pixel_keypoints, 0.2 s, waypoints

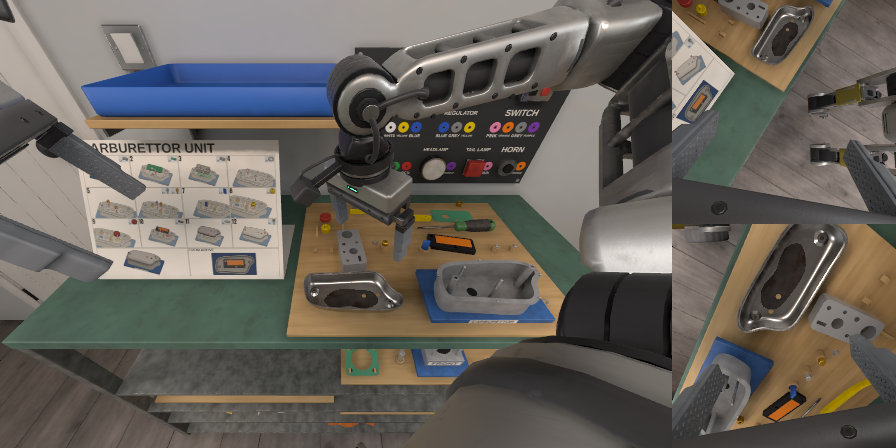R 53 14 392, 14 68 72, -69 -46 56, 110. L -210 -5 226, 47 55 69, 34 61 -72, 110. Base. Head -33 40. Camera 452, 0 -77 -64

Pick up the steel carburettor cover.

R496474619529592565499514599 L099319503248567502295440501
